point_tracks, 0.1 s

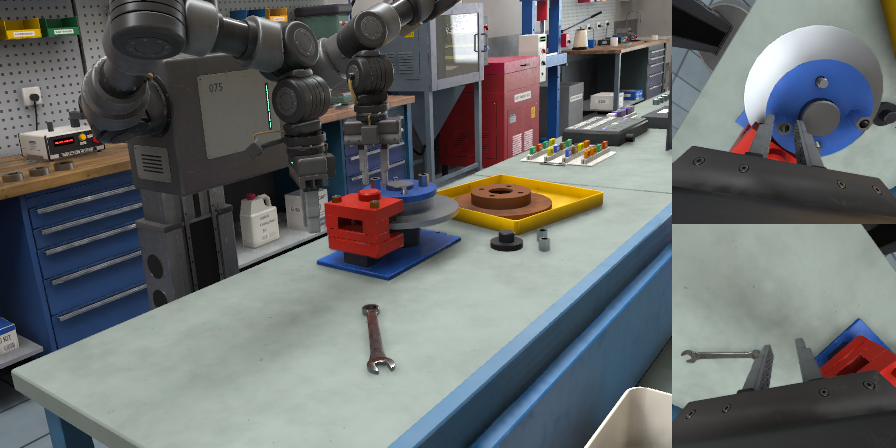R -41 -3 1134, 7 96 29, -22 -27 94, 32. L 80 -94 1367, 7 96 29, 98 -1 -21, 28. Base. Camera 459, -7 -96 -29
0: (304.9, 151.8, 1.099)
1: (313.5, 225.5, 1.109)
2: (307.9, 217.4, 1.158)
10: (371.1, 118.6, 1.332)
11: (385.8, 176.9, 1.362)
12: (362.5, 177.4, 1.372)
base: (0.000, 0.000, 0.000)

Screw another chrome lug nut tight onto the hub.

0: (304.8, 151.7, 1.099)
1: (313.4, 225.4, 1.109)
2: (307.9, 217.3, 1.158)
10: (371.2, 118.7, 1.332)
11: (381.5, 177.1, 1.364)
12: (366.9, 177.4, 1.370)
